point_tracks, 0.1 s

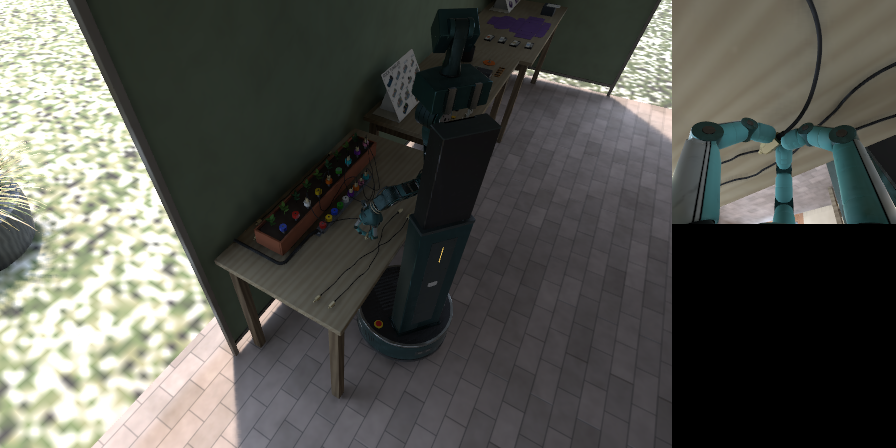R 148 53 1719, -1 75 66, 98 14 -14, 7, tips 0 -19 137, 5 3 134, -9 5 135. Base. Camera 2154, -1 -68 -73
0: (370.5, 214.1, 1.640)
1: (365.5, 234.5, 1.721)
2: (371.5, 235.4, 1.717)
3: (0.000, -0.019, 0.137)
4: (0.005, 0.003, 0.134)
5: (-0.009, 0.005, 0.135)
base: (0.000, 0.000, 0.000)

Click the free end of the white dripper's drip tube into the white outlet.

0: (370.5, 214.1, 1.640)
1: (366.2, 234.6, 1.720)
2: (370.7, 235.3, 1.718)
3: (0.000, 0.000, 0.125)
4: (-0.010, -0.006, 0.119)
5: (0.007, -0.004, 0.120)
